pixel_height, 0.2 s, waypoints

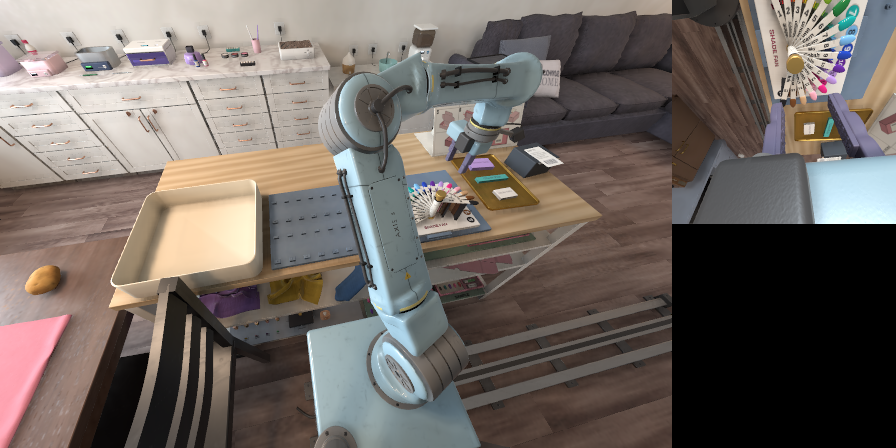R 320 368 477, 0 100 0, -31 0 95, 44. Camera 608, 0 78 62, 100 0 0

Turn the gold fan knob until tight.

done
